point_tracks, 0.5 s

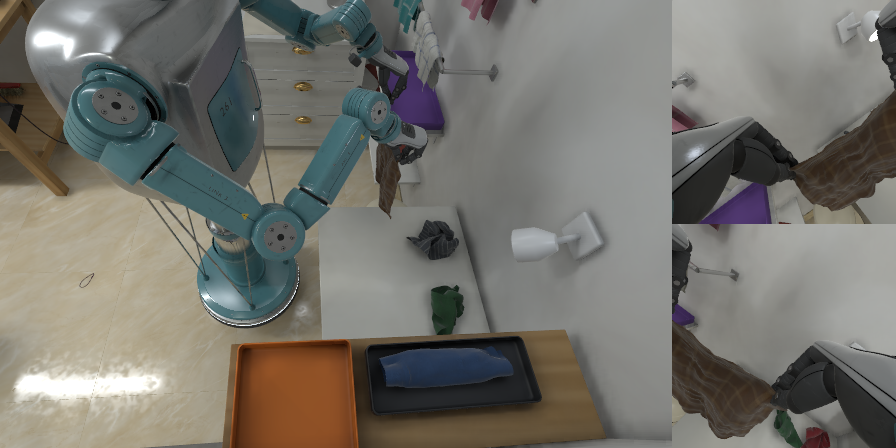R 159 -160 833, 0 38 93, 100 -6 2, 0, tips 15 39 125, 21 48 125, 5 46 125. L 146 -337 935, 2 62 79, -100 7 -2, 0, tips 13 -42 125, 23 -48 125, 5 -50 125. Base. Camera 1079, 8 -51 -86
0: (411.9, 124.0, 0.721)
1: (397.6, 156.3, 0.832)
2: (405.9, 155.9, 0.833)
3: (0.015, 0.039, 0.125)
4: (0.021, 0.048, 0.125)
5: (0.005, 0.046, 0.125)
10: (394.3, 52.4, 0.840)
11: (385.7, 97.4, 0.935)
12: (393.1, 97.0, 0.935)
13: (0.013, -0.042, 0.125)
14: (0.023, -0.048, 0.125)
15: (0.005, -0.050, 0.125)
base: (0.000, 0.000, 0.000)

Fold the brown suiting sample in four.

0: (406.0, 140.4, 0.762)
1: (393.3, 169.2, 0.873)
2: (401.2, 168.8, 0.874)
3: (0.017, 0.058, 0.118)
4: (0.019, 0.036, 0.120)
5: (0.005, 0.040, 0.122)
10: (390.4, 70.0, 0.881)
11: (382.5, 111.4, 0.975)
12: (389.6, 111.0, 0.976)
13: (0.017, -0.061, 0.118)
14: (0.019, -0.036, 0.120)
15: (0.005, -0.044, 0.122)
